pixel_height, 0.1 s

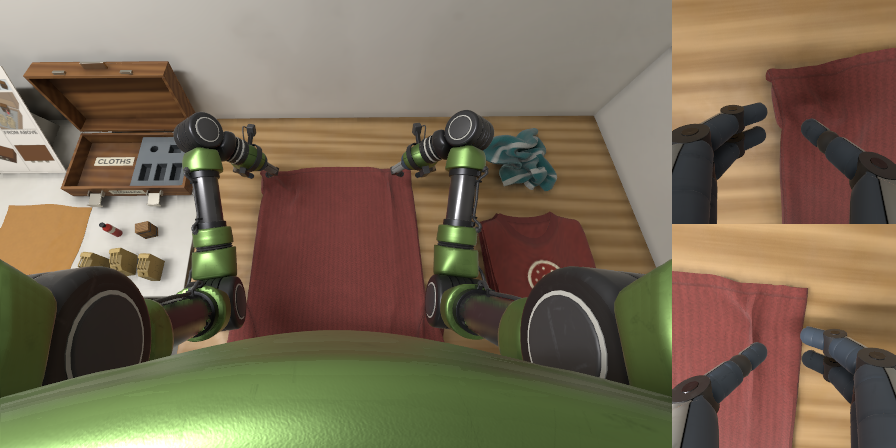R 204 729 448, 0 97 25, 98 -5 17, 29, tips 0 -24 146, 12 23 147, -12 23 146. L -211 729 446, 0 97 25, 99 4 -16, 30, tips 0 24 145, 12 -23 147, -12 -23 146. Base. Head 0 68. Camera 826, 0 93 37, 100 0 0

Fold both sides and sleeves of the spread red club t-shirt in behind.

R407173084500500500499t500500500i500500500m500500500 L260174084500500500501t500500500i500500500m500500500 B500500500 E500499
